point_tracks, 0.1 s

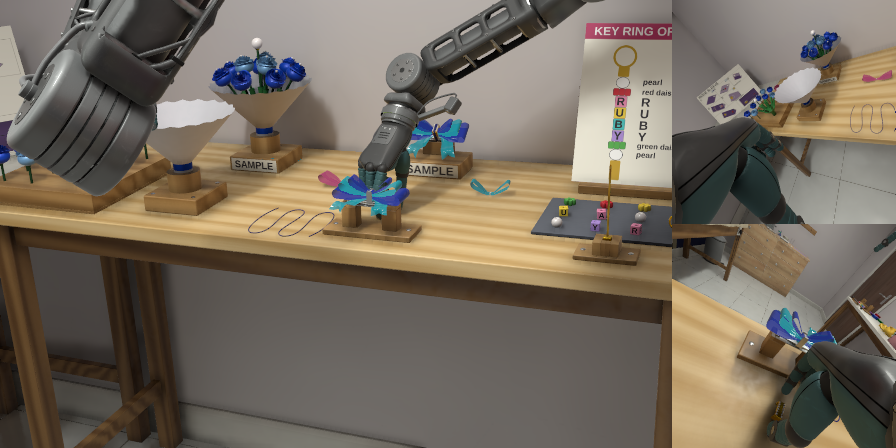R 90 -29 1609, 5 94 34, -61 30 -73, 23, tips 15 21 124, 15 73 125, 7 44 74, -10 40 66. L -258 -149 1274, 6 94 35, 37 30 -88, 96, tips 15 12 123, 21 -106 124, 4 -106 125, -13 -107 122. Base. Camera 1348, -6 -94 -34
0: (385.6, 136.9, 1.568)
1: (395.4, 202.4, 1.625)
2: (381.0, 209.7, 1.594)
3: (0.015, 0.021, 0.124)
4: (0.015, 0.073, 0.125)
5: (0.007, 0.044, 0.074)
6: (-0.010, 0.040, 0.066)
10: (129.0, 20.1, 1.232)
11: (150.1, 120.0, 1.223)
12: (132.9, 102.8, 1.325)
13: (0.015, 0.012, 0.123)
14: (0.021, -0.106, 0.124)
15: (0.004, -0.106, 0.125)
16: (-0.013, -0.107, 0.122)
base: (0.000, 0.000, 0.000)

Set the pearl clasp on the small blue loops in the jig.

0: (385.1, 138.2, 1.569)
1: (394.8, 203.5, 1.625)
2: (380.4, 210.9, 1.594)
6: (-0.010, 0.040, 0.065)
10: (129.1, 19.9, 1.232)
11: (150.1, 119.7, 1.223)
12: (133.0, 102.5, 1.325)
